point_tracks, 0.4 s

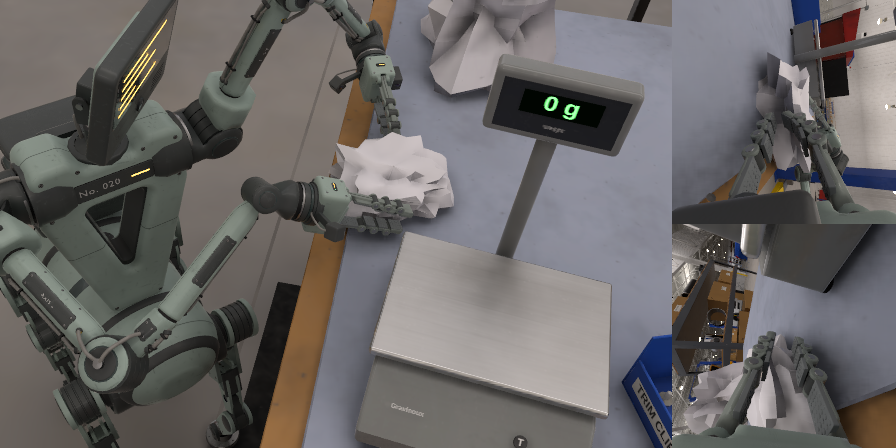R 101 -10 1226, 88 14 45, -41 69 59, 26. L 108 -166 1369, 21 88 -43, 13 -46 -88, 25. Camera 1920, 7 -68 -73
0: (331.7, 206.3, 1.172)
1: (401.0, 207.3, 1.212)
2: (388.4, 226.4, 1.239)
10: (377.6, 84.4, 1.421)
11: (394.8, 128.0, 1.350)
12: (389.9, 141.6, 1.389)

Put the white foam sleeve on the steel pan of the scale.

0: (332.1, 192.3, 1.164)
1: (401.4, 191.7, 1.206)
2: (389.1, 210.9, 1.233)
10: (378.6, 80.3, 1.402)
11: (395.7, 124.7, 1.331)
12: (390.8, 138.1, 1.369)
